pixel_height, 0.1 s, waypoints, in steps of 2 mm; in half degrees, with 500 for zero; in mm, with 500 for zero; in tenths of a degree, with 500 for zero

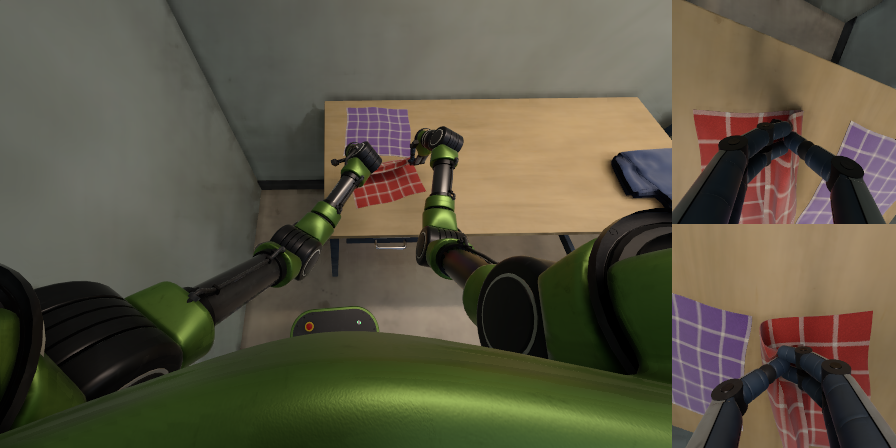R 306 761 640, -4 98 18, 23 19 -96, 0, tips 0 -2 143, 12 2 145, -12 2 145. L 59 760 576, -4 98 18, -22 -19 96, 0, tips 0 8 144, 12 -1 146, -12 -2 145. Base. Camera 1661, 0 91 42, 100 0 0

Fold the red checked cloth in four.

R414169441490500498501t500514492i500488494m500490495 L353183441494500499501t500483491i500512493m500512494 B500500500
